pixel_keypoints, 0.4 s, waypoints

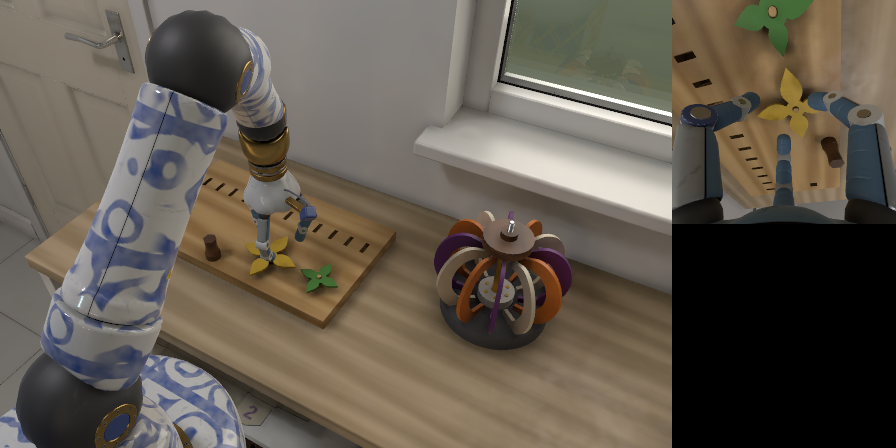R -100 25 1069, 3 73 69, -97 18 -15, 58, tips 0 -37 147, 32 19 147, -32 18 146. Base. Camera 816, -2 -73 -68

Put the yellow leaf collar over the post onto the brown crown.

R435464522465533520419546520t500500500i501500500m500500500 B500500500
